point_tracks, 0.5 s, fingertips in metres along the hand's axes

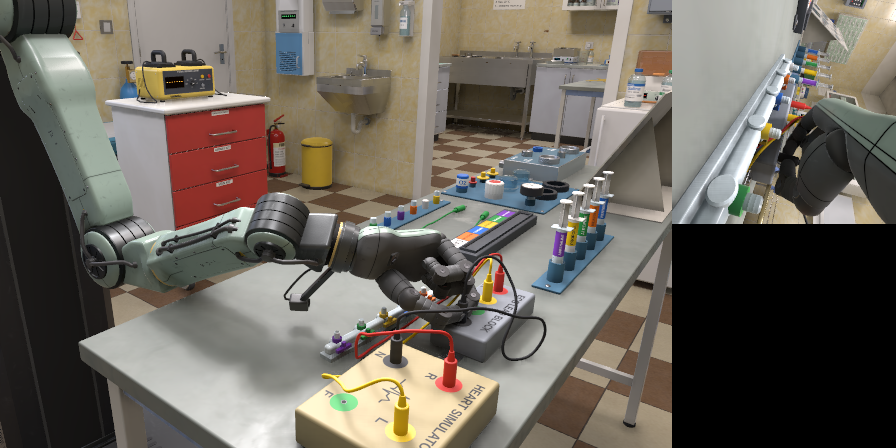R 163 117 678, 67 61 -43, 70 -33 63, 0, tips 19 48 127, 24 71 129, 8 54 76, -13 52 68. Base. Camera 375, 1 -94 -33
0: (397.1, 256.0, 0.729)
1: (462.2, 321.0, 0.672)
2: (471.2, 313.8, 0.684)
3 thumb: (0.019, 0.048, 0.127)
4 index: (0.024, 0.071, 0.129)
5 middle: (0.008, 0.054, 0.076)
6 ring: (-0.013, 0.052, 0.068)
base: (0.000, 0.000, 0.000)

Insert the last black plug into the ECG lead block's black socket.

0: (396.8, 267.0, 0.733)
1: (461.2, 333.0, 0.675)
2: (470.2, 325.7, 0.688)
3 thumb: (0.026, 0.071, 0.112)
4 index: (0.030, 0.048, 0.115)
